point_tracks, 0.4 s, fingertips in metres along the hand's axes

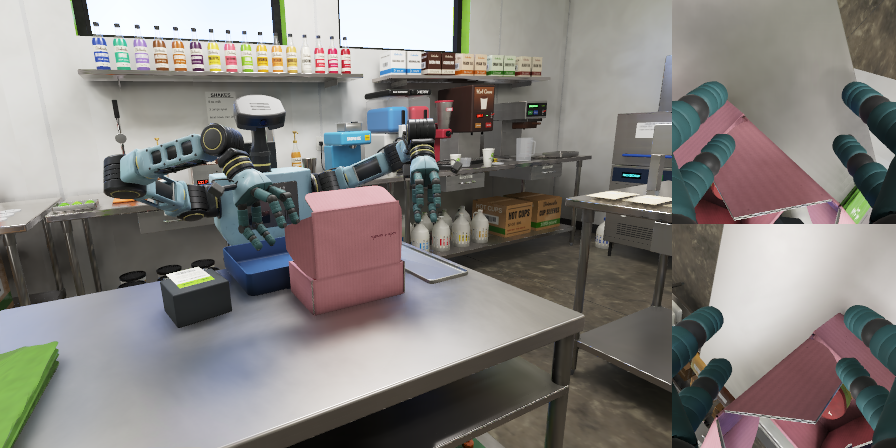R -121 14 781, 52 84 -17, -63 51 59, 70, tips 19 -43 131, 19 43 131, -19 42 131, -19 -43 131. L 211 -32 910, -2 92 -40, -13 -40 -91, 66, tips 19 41 132, 19 -41 131, -19 -40 131, -19 41 131. Base. Camera 390, -5 -97 -24
0: (245.0, 180.4, 0.801)
1: (286.6, 218.3, 0.754)
2: (262.4, 240.8, 0.807)
3 thumb: (0.019, -0.043, 0.131)
4 index: (0.019, 0.043, 0.131)
5 middle: (-0.019, 0.042, 0.131)
6 ring: (-0.019, -0.043, 0.131)
10: (422.3, 165.0, 0.958)
11: (427.6, 201.0, 0.871)
12: (424.5, 217.1, 0.949)
13 thumb: (0.019, 0.041, 0.132)
14 index: (0.019, -0.041, 0.131)
15 middle: (-0.019, -0.040, 0.131)
16 ring: (-0.019, 0.041, 0.131)
base: (0.000, 0.000, 0.000)

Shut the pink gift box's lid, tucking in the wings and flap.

0: (248.9, 182.2, 0.794)
1: (291.0, 220.2, 0.747)
2: (266.4, 243.0, 0.799)
5 middle: (-0.019, 0.043, 0.131)
10: (422.5, 164.9, 0.959)
11: (427.8, 200.8, 0.872)
12: (424.6, 217.0, 0.950)
